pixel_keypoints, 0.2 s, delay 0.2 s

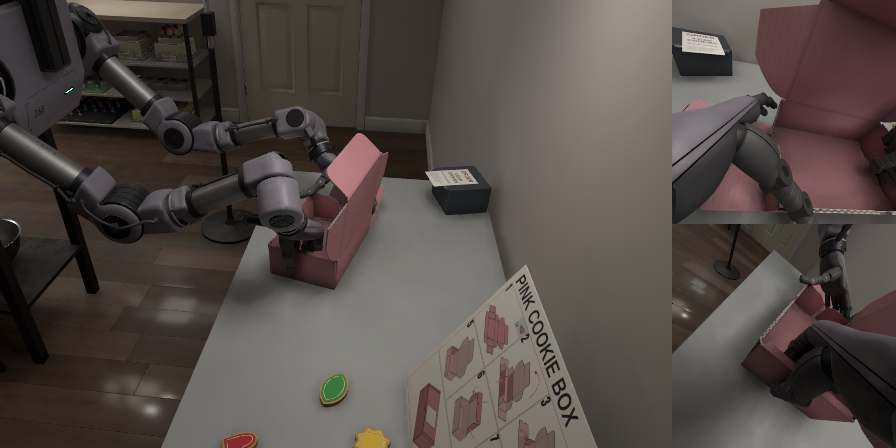R -83 84 1083, 0 87 49, 28 -47 83, 13, tips 15 28 125, 21 55 123, 5 57 123, -12 42 49, -28 41 51. L -1 -38 1230, -19 95 -26, -98 -20 -1, 96, tips 19 38 106, 29 -132 105, 5 -133 105, -19 -133 102, -45 -125 81. Base. Camera 1506, 2 -83 -56

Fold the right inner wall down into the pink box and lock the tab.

R454485503455564507458556497t502516496i500500501m500500500r500501508l500500500 L506407502473468502521484502t490497501i500500499m500500500r500500500l500499500 B500500499
